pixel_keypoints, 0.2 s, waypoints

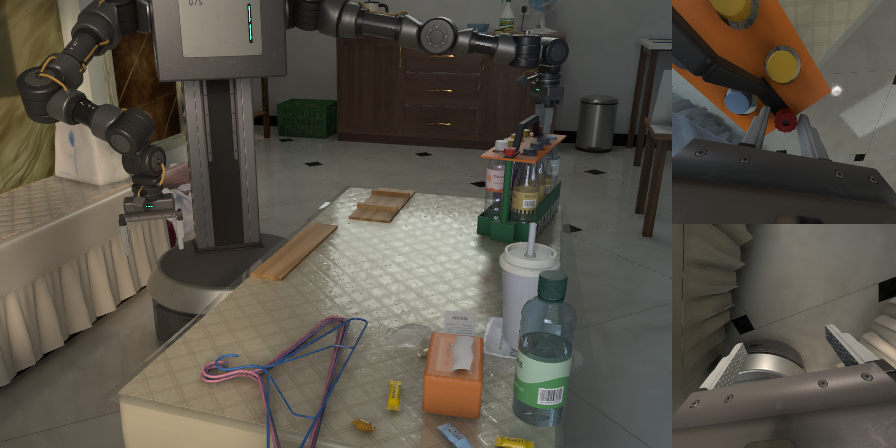R -427 53 1474, 1 94 34, -96 11 -26, 110. L 582 -272 1769, 1 94 34, -15 -34 93, 39. Base. Camera 584, -1 -94 -34

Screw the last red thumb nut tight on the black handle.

R313459500 L708291500700353495706357504 B500500500
